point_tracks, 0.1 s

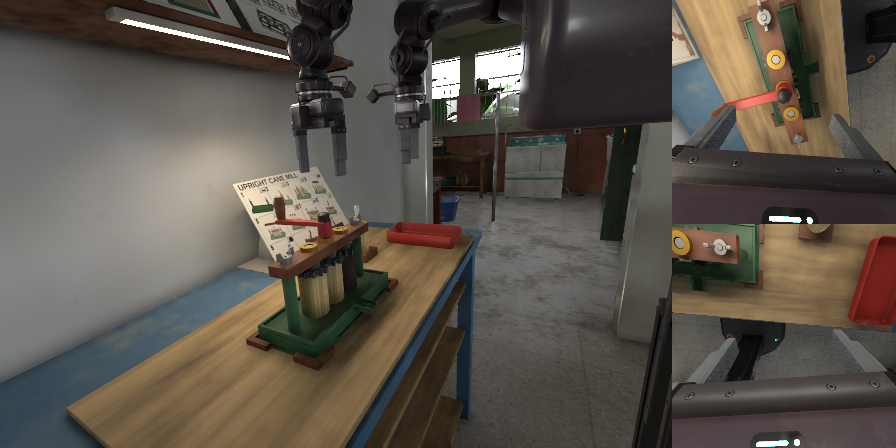R 176 -160 775, 8 96 26, 37 -27 89, 110. L -29 -109 634, 7 96 27, 61 17 -77, 110. Base. Camera 376, -8 -96 -26
0: (408.4, 101.3, 0.744)
1: (404.7, 157.5, 0.717)
2: (413.8, 152.9, 0.833)
10: (314.3, 101.0, 0.602)
11: (341.0, 168.2, 0.584)
12: (302.1, 165.6, 0.685)
base: (0.000, 0.000, 0.000)

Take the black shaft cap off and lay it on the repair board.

0: (408.4, 101.2, 0.744)
1: (404.7, 157.5, 0.717)
2: (413.8, 152.9, 0.833)
10: (313.2, 102.7, 0.603)
11: (344.3, 168.7, 0.591)
12: (297.5, 167.9, 0.679)
